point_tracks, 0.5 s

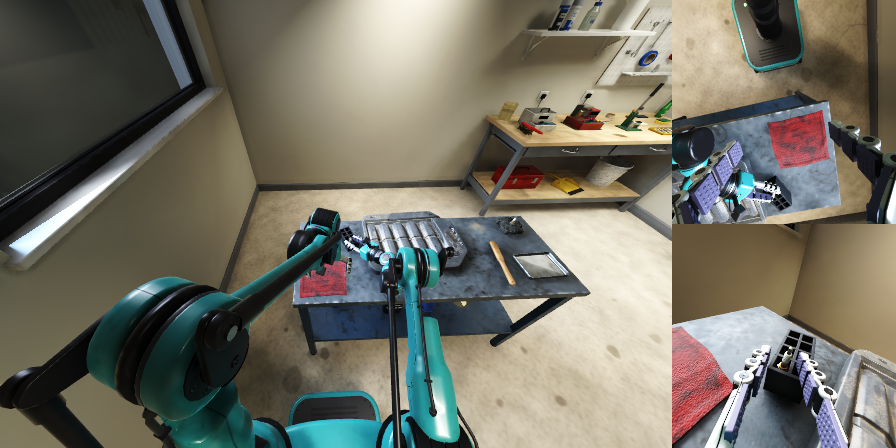R 81 88 1145, -56 -28 78, 80 -43 42, 40. L -28 175 772, 0 71 71, -100 3 -3, 116. Camera 1746, 0 -71 -71
0: (366.6, 249.0, 1.052)
1: (346.2, 243.0, 1.132)
2: (355.3, 237.5, 1.158)
10: (326.0, 252.5, 0.687)
11: (307.1, 274.7, 0.770)
12: (346.6, 273.3, 0.774)

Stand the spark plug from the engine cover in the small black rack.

0: (369.6, 248.7, 1.029)
1: (348.5, 242.7, 1.109)
2: (357.8, 237.0, 1.135)
10: (325.9, 252.6, 0.687)
11: (307.1, 274.7, 0.770)
12: (346.7, 273.3, 0.774)
